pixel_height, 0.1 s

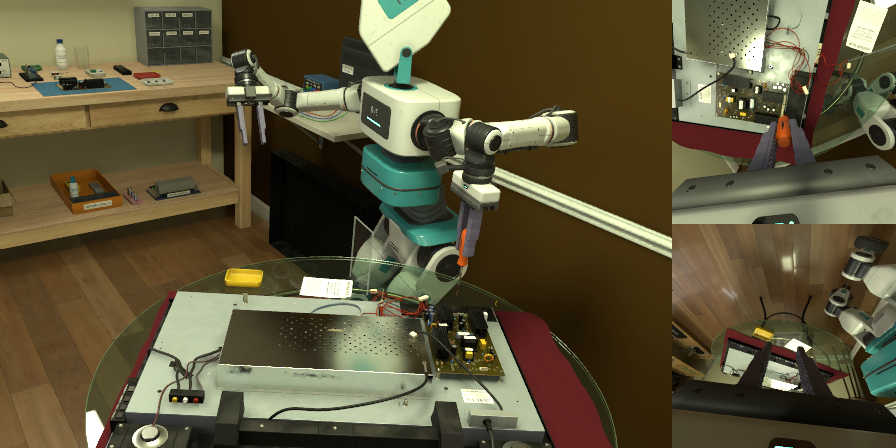R -213 580 1838, 20 82 -54, 93 0 36, 46. L 335 626 1274, 0 100 0, -31 0 95, 23. Base. Camera 888, 3 42 91, 100 -6 0

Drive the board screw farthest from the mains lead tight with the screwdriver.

R253139308500500500500 L471247263500448500478 B500500500
